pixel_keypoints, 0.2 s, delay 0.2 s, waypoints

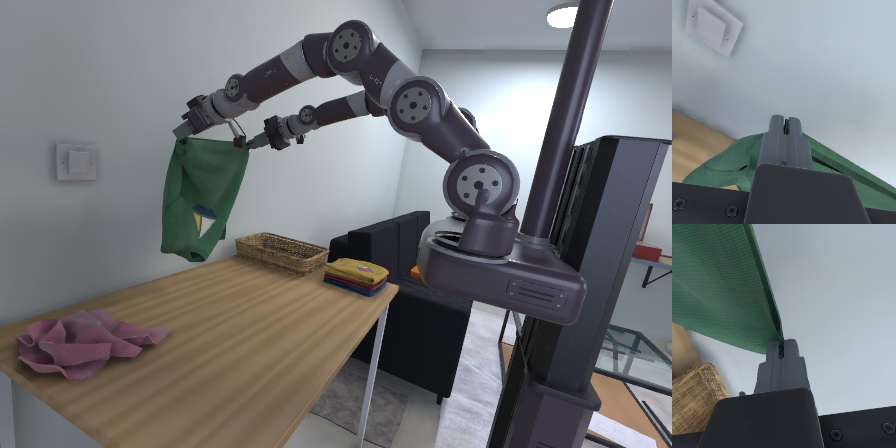R -275 -265 1073, -89 28 36, -27 -96 7, 3. L -391 -231 818, -84 26 47, 29 -51 81, 3. Base. Camera 463, 14 -97 -19

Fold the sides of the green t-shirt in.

R447358500419387500416373500 L377332499350360504342366496
